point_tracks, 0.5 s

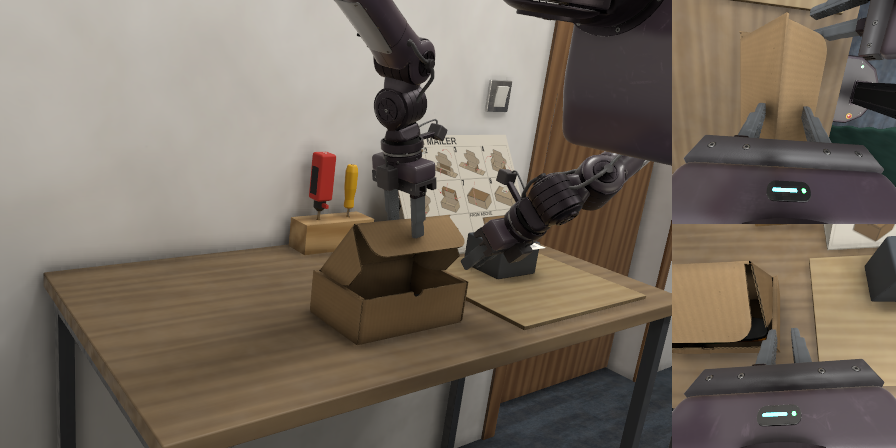R 249 67 1211, -47 51 72, 79 -11 60, 20. L 119 2 1149, 8 92 39, 58 28 -77, 52. Base. Camera 487, 10 -96 -27
0: (517.4, 226.4, 1.125)
1: (465.4, 261.5, 1.199)
2: (480.3, 258.3, 1.223)
10: (401.6, 157.0, 1.102)
11: (418.6, 229.9, 1.121)
12: (390.9, 218.2, 1.177)
base: (0.000, 0.000, 0.000)

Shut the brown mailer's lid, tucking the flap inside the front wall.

0: (530.7, 190.7, 1.181)
1: (487.0, 241.9, 1.225)
2: (487.2, 231.2, 1.259)
10: (403.6, 168.3, 1.097)
11: (415.8, 240.8, 1.124)
12: (391.3, 227.0, 1.174)
base: (0.000, 0.000, -0.001)
